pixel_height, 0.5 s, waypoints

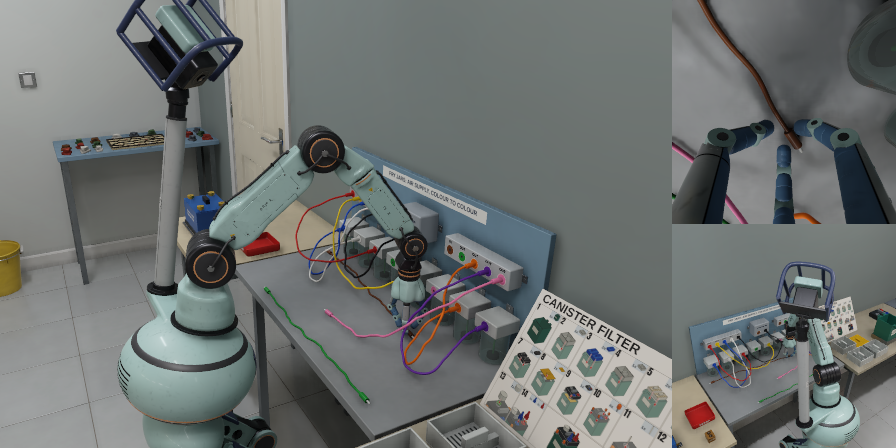R 196 846 1378, 0 100 0, 75 0 -66, 28, tips 0 -22 147, 19 11 147, -19 11 147. Base. Camera 871, 0 37 93, 100 0 0

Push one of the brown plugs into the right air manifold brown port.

R405328012501501500501t500500499i500500499m500500500 B500500500
